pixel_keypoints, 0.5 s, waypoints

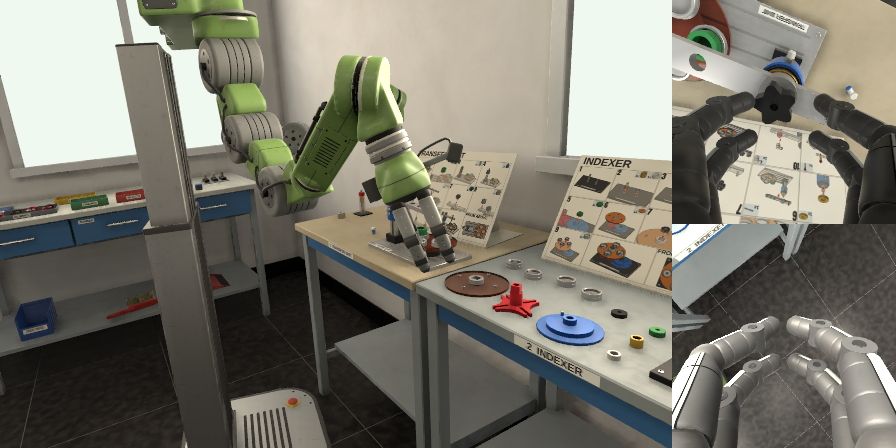R 138 44 623, 41 91 10, -15 17 -97, 4, tips 18 -10 147, 18 10 147, -18 10 147, -18 -10 147. L 188 -128 1395, 10 95 29, -72 -13 68, 48, tips 18 32 147, 18 -32 146, -18 -32 146, -18 31 147. Base. Camera 455, -8 -96 -26

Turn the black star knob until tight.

R563428500596543496597549503t500500500i500500499m500500499r500500500 L558383495557438496566442491t500500500i500500500m500500500r500499499 B500500500
